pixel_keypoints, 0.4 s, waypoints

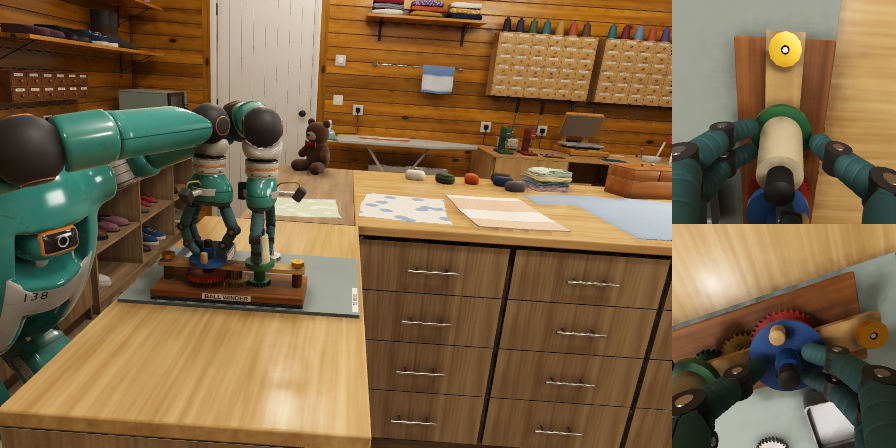R -242 46 926, -7 96 28, -96 -14 25, 29, tips 0 -23 145, 12 23 146, -12 23 146. L -145 53 924, -6 96 28, -3 28 -96, 42, tips 0 30 146, 12 -29 147, -12 -29 147. Base. Camera 1298, 6 -96 -28

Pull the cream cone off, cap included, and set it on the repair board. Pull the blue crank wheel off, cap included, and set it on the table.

R374444500383537502365532499t500505500i500495500m500495500 L425447501422545507427532495t500493500i500505500m500505500 B500500500
